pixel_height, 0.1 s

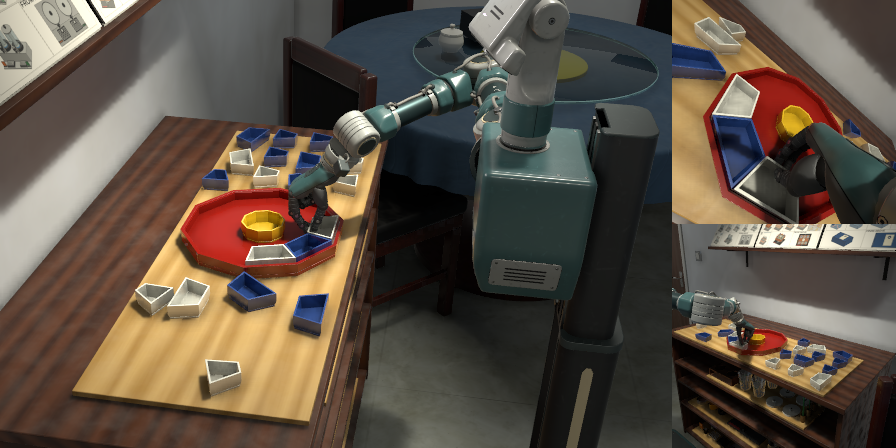R -26 889 1558, 9 100 -3, -99 10 13, 0, tips 15 40 124, 23 54 125, 6 53 124, -10 43 56, -22 42 51. Base. Camera 944, 1 49 87, 100 -3 0

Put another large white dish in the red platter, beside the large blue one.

R309225053t501518492i498491497m499493496r500499500l501499501
